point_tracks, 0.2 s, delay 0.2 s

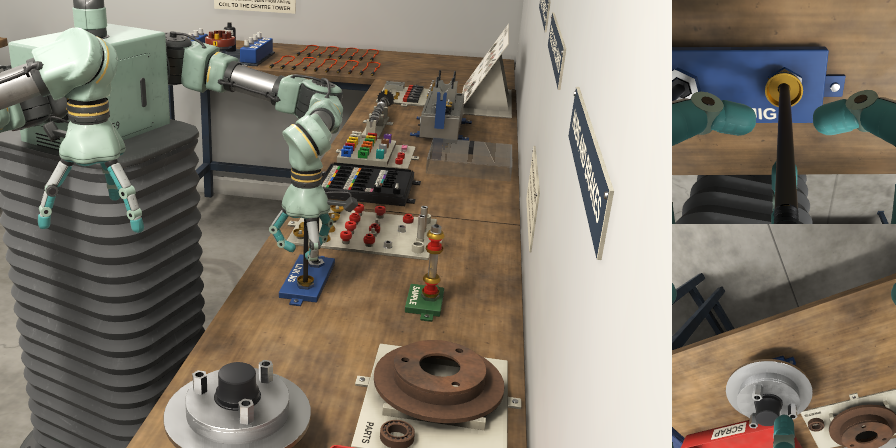R -371 -19 1234, -3 92 40, 88 -17 44, 142, tips 0 -82 147, 71 41 147, -71 41 147. L -62 58 1585, -3 92 40, 31 39 -87, 41, tips 0 29 132, 25 -14 132, -24 -14 132. Base. Camera 776, 3 -91 -40
0: (90.5, 137.0, 1.186)
1: (44.0, 219.2, 1.199)
2: (149.2, 202.6, 1.270)
3: (0.000, -0.082, 0.147)
4: (0.071, 0.041, 0.147)
5: (-0.071, 0.041, 0.147)
10: (305.0, 196.3, 1.537)
11: (308.6, 258.2, 1.559)
12: (300.1, 245.5, 1.611)
13: (0.000, 0.029, 0.132)
14: (0.025, -0.014, 0.132)
15: (-0.024, -0.014, 0.132)
base: (0.000, 0.000, 0.000)

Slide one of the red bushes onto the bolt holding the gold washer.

0: (90.5, 137.0, 1.186)
1: (44.0, 219.1, 1.199)
2: (149.2, 202.5, 1.270)
10: (305.8, 180.4, 1.523)
11: (308.9, 243.2, 1.545)
12: (301.3, 230.7, 1.598)
13: (0.000, 0.028, 0.132)
14: (0.024, -0.015, 0.133)
15: (-0.025, -0.014, 0.133)
